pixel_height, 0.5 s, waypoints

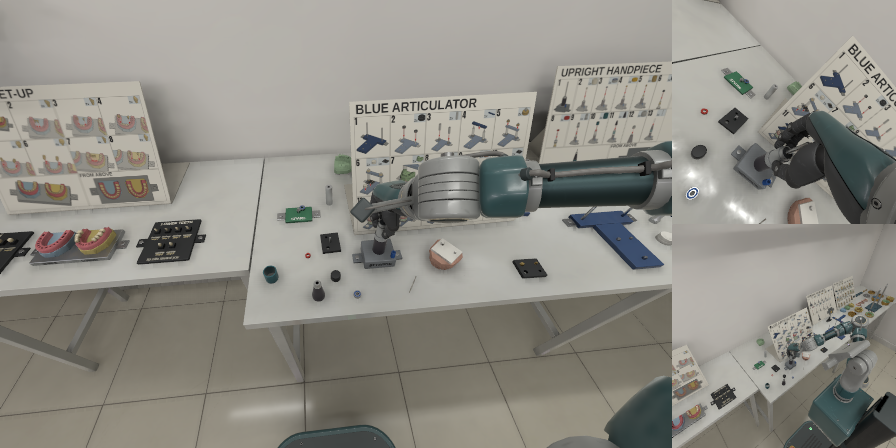R 93 408 348, 0 100 4, -26 -4 96, 16, tips 16 31 124, 24 61 126, 6 62 125, -10 42 56, -22 41 51. Base. Head -6 49. Camera 518, 0 75 66, 100 0 0

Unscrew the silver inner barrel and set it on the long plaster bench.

R382226110500421501485t500515495i498491497m500493497r500501499l500500500 B500500500
